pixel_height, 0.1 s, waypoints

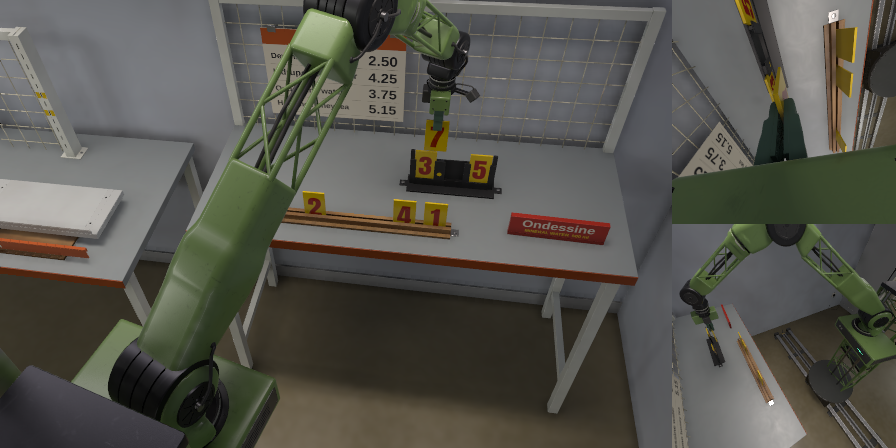R 217 1004 1255, -1 100 -1, -17 -1 -98, 4. Base. Camera 1239, -3 73 68, 100 5 0

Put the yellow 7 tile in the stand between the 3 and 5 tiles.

R457127221501500500497 B500500500
